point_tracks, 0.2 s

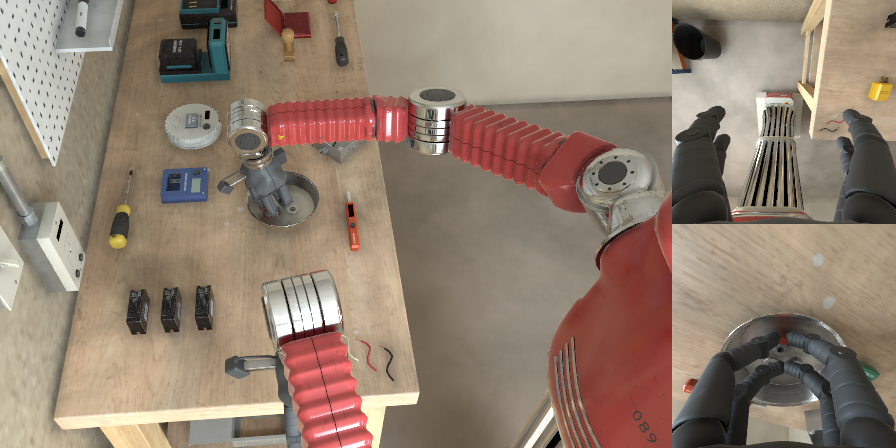R -129 -40 1329, 11 55 83, -57 -65 50, 4, tips 19 -10 145, 18 10 144, -18 5 143, -18 -5 143. L -36 233 842, -1 62 78, -8 -78 62, 126, tips 18 74 147, 18 -74 147, -18 -74 147, -18 74 147. Camera 1055, 1 -62 -78
0: (260.0, 166.7, 1.229)
1: (274.9, 207.0, 1.322)
2: (268.7, 199.6, 1.335)
3: (0.019, -0.010, 0.145)
4: (0.018, 0.010, 0.144)
5: (-0.018, 0.005, 0.143)
6: (-0.018, -0.005, 0.143)
10: (304.2, 361.0, 0.748)
11: (304.2, 352.0, 0.888)
12: (310.0, 459.7, 0.797)
13: (0.018, 0.074, 0.147)
14: (0.018, -0.074, 0.147)
15: (-0.018, -0.074, 0.147)
16: (-0.018, 0.074, 0.147)

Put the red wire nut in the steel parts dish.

0: (259.7, 167.1, 1.230)
1: (274.0, 206.7, 1.324)
2: (268.9, 200.6, 1.334)
3: (0.019, -0.009, 0.144)
4: (0.018, 0.007, 0.144)
5: (-0.018, 0.003, 0.142)
6: (-0.018, -0.003, 0.142)
10: (304.3, 361.0, 0.748)
11: (304.2, 352.1, 0.888)
12: (310.1, 459.8, 0.797)
